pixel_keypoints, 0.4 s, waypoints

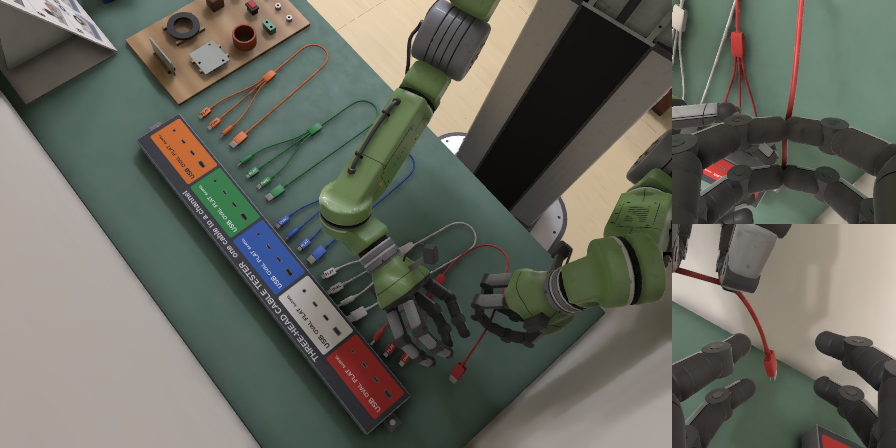R 163 179 899, 59 80 -9, -56 32 -77, 44, tips 18 -30 146, 18 30 147, -18 30 147, -18 -30 147. L 231 138 899, -38 34 86, 80 58 13, 0, tips 19 7 132, 18 -5 132, -18 -7 132, -18 7 132. Base. Camera 980, 6 -36 -93

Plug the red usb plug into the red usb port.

R584604531638694510617716507t500500501i500500500m500500500r500500500 L707608500t500486489i500521484m500523483r500477482 B500500500
